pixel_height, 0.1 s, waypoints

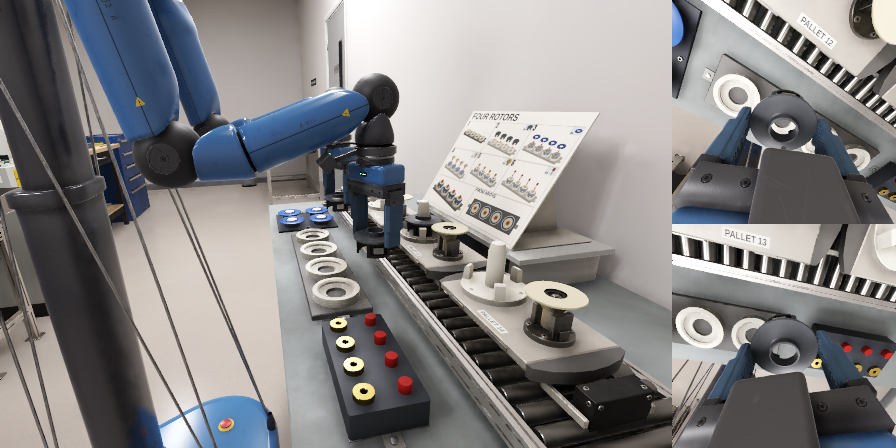R 63 213 592, 1 100 -1, 56 -1 -83, 77. L 2 215 895, 0 100 0, 56 0 -83, 77. Base. Camera 322, -1 31 95, 100 3 0

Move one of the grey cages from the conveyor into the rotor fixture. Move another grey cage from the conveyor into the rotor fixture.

R352243082500490500488 L326207080499491500488 B501500500
